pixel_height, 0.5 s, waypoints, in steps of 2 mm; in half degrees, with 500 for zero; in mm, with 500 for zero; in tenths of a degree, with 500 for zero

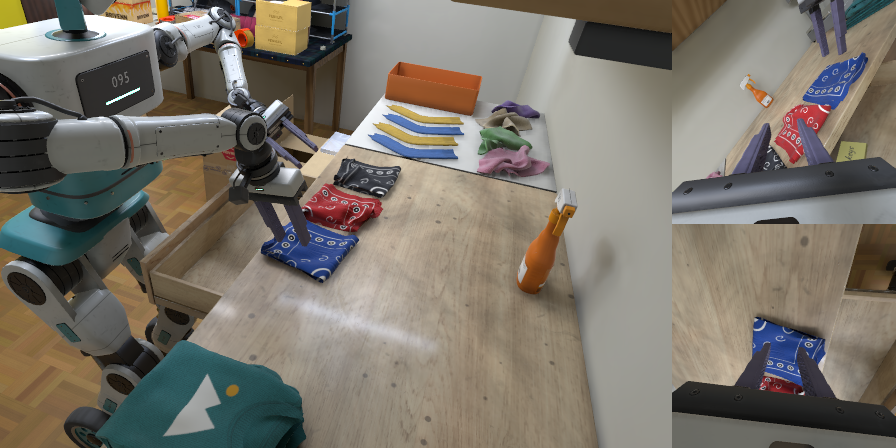R -42 533 692, 32 93 17, -88 22 42, 48. L -35 500 987, 72 22 -65, -63 60 -49, 48. Base. Camera 1466, 5 58 81, 100 -9 0

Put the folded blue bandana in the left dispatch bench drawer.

R304240465499502509500 L328169495550530496500 B500500500
